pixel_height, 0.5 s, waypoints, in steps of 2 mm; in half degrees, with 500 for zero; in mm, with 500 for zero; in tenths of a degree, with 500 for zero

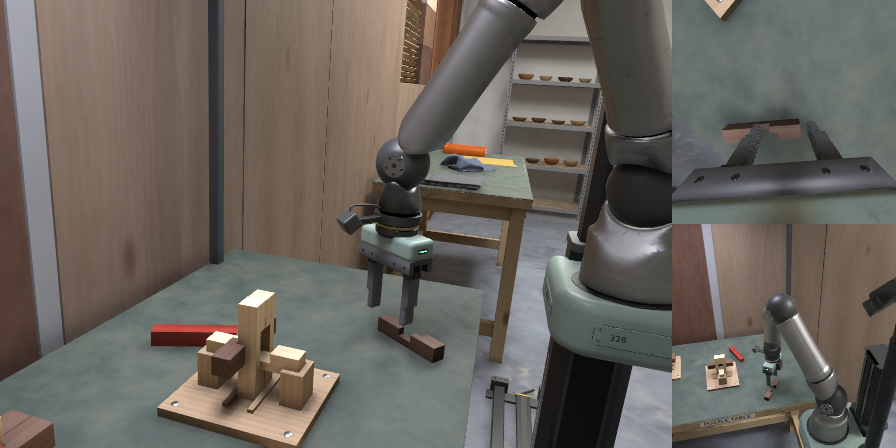R 102 328 737, 0 100 0, -59 0 80, 63. Base. Camera 1227, 2 26 97, 100 -6 0

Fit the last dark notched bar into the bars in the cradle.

R388320438500500500500 B500500500
